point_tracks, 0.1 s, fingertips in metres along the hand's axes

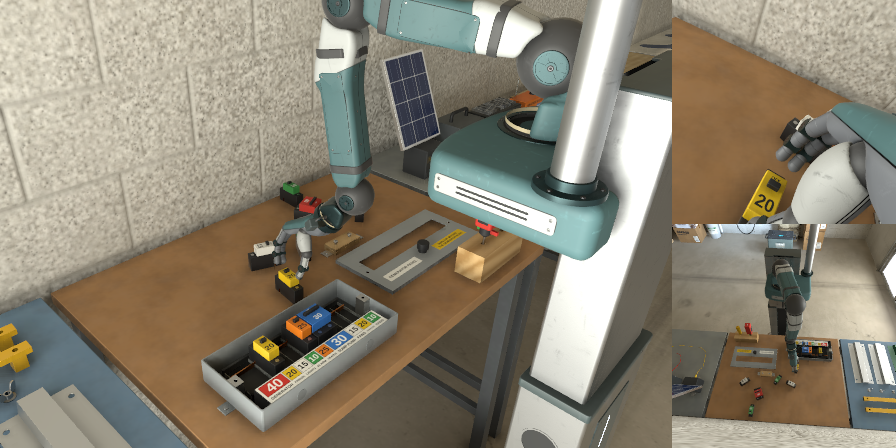R -100 90 1255, -26 92 31, -64 -40 66, 58, tips 15 11 124, 21 83 125, 4 83 125. Base. Camera 1588, 2 -86 -50
0: (301.9, 213.2, 1.218)
1: (299.3, 272.9, 1.229)
2: (278.2, 256.8, 1.280)
3 thumb: (0.015, 0.011, 0.124)
4 index: (0.021, 0.083, 0.125)
5 middle: (0.004, 0.083, 0.125)
base: (0.000, 0.000, 0.000)

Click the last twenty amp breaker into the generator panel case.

0: (301.1, 220.3, 1.226)
1: (298.1, 279.2, 1.238)
2: (277.9, 263.4, 1.287)
3 thumb: (0.015, 0.014, 0.124)
4 index: (0.021, 0.081, 0.125)
5 middle: (0.004, 0.081, 0.125)
